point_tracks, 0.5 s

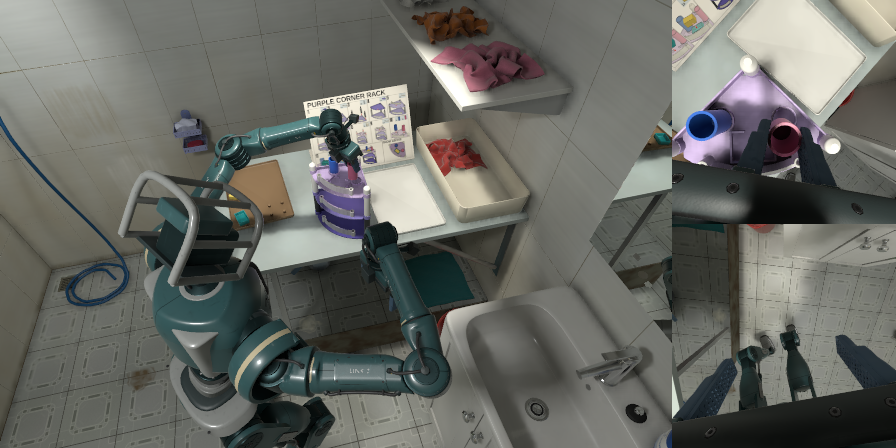R 113 170 1107, 6 67 74, 51 61 -60, 110. L 53 -186 1361, 32 46 83, 66 52 -54, 30. Base. Camera 1165, -6 -67 -74
0: (379.3, 260.2, 1.018)
1: (364.5, 271.4, 1.146)
2: (393.4, 306.8, 1.067)
10: (340.0, 141.5, 1.261)
11: (357.0, 168.3, 1.347)
12: (346.2, 161.2, 1.375)
base: (0.000, 0.000, 0.000)

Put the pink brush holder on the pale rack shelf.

0: (379.3, 260.3, 1.018)
1: (364.5, 271.4, 1.146)
2: (393.4, 306.8, 1.067)
10: (341.9, 143.4, 1.266)
11: (355.5, 167.8, 1.360)
12: (351.2, 165.0, 1.371)
